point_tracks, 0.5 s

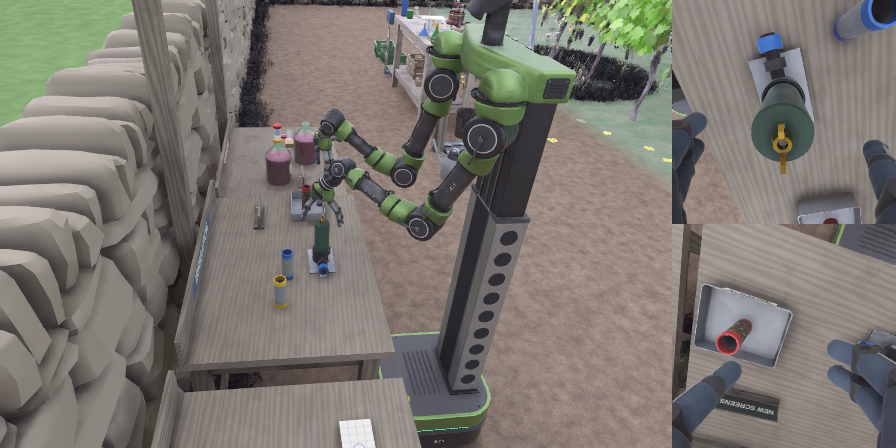R -55 -247 2019, -4 83 56, 47 51 -72, 70, tips 0 -44 146, 12 43 147, -12 43 147. L -52 -19 1804, -4 83 56, -97 -16 17, 126, tips 0 75 145, 12 -70 147, -12 -73 147. Base. Camera 2016, 4 -83 -56
0: (322.6, 138.2, 1.952)
1: (317.3, 160.2, 2.052)
2: (326.9, 169.1, 1.987)
3: (0.000, -0.044, 0.146)
4: (0.012, 0.043, 0.147)
5: (-0.012, 0.043, 0.147)
10: (321.7, 190.3, 1.737)
11: (302.5, 214.9, 1.816)
12: (340.0, 220.9, 1.791)
13: (0.000, 0.075, 0.145)
14: (0.012, -0.070, 0.147)
15: (-0.012, -0.073, 0.147)
base: (0.000, 0.000, 0.000)

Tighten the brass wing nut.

0: (322.6, 138.2, 1.952)
1: (317.2, 160.1, 2.052)
2: (326.9, 169.1, 1.987)
5: (-0.012, 0.044, 0.147)
10: (331.8, 190.7, 1.728)
11: (312.0, 215.4, 1.807)
12: (349.8, 221.5, 1.782)
13: (0.000, 0.076, 0.145)
14: (0.012, -0.074, 0.147)
15: (-0.012, -0.074, 0.147)
